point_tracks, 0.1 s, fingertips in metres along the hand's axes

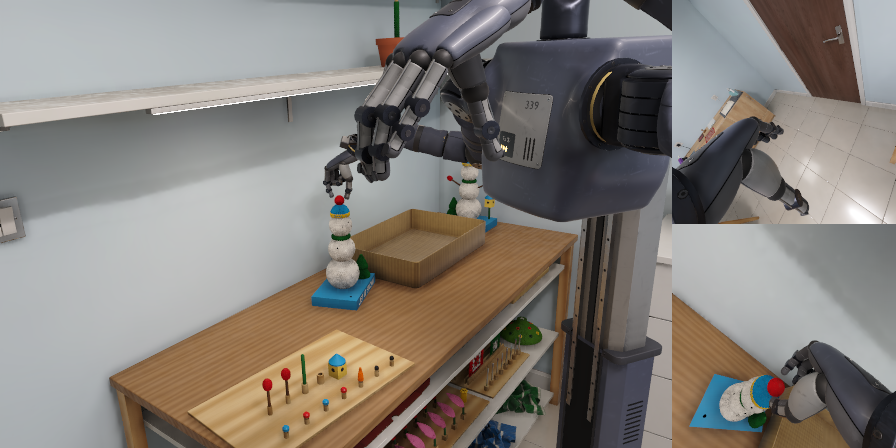R 8 -88 1609, 5 95 30, -83 -13 55, 23, tips 15 20 124, 15 73 125, 6 43 73, -10 40 65, -22 39 59. L 83 -59 468, 5 95 30, 95 -14 29, 96, tips 15 12 123, 21 -106 124, 4 -106 125, -13 -107 122, -28 -104 102. Camera 1489, -5 -95 -30
0: (335.7, 152.2, 1.574)
1: (343.9, 193.7, 1.598)
2: (331.7, 192.3, 1.621)
3 thumb: (0.015, 0.020, 0.124)
4 index: (0.015, 0.073, 0.125)
5 middle: (0.006, 0.043, 0.073)
6 ring: (-0.010, 0.040, 0.065)
7 little: (-0.022, 0.039, 0.059)
10: (433.3, 2.1, 0.431)
11: (491.4, 146.9, 0.485)
12: (369.1, 161.3, 0.451)
13 thumb: (0.015, 0.012, 0.123)
14 index: (0.021, -0.106, 0.124)
15 middle: (0.004, -0.106, 0.125)
16 ring: (-0.013, -0.107, 0.122)
17 little: (-0.028, -0.104, 0.102)

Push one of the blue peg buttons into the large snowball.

0: (334.8, 147.7, 1.552)
1: (342.4, 189.6, 1.579)
2: (331.6, 188.4, 1.599)
3 thumb: (0.016, 0.027, 0.123)
4 index: (0.016, 0.067, 0.124)
5 middle: (0.006, 0.044, 0.073)
7 little: (-0.021, 0.039, 0.059)
10: (433.5, 2.1, 0.431)
11: (491.5, 147.0, 0.485)
12: (369.2, 161.4, 0.451)
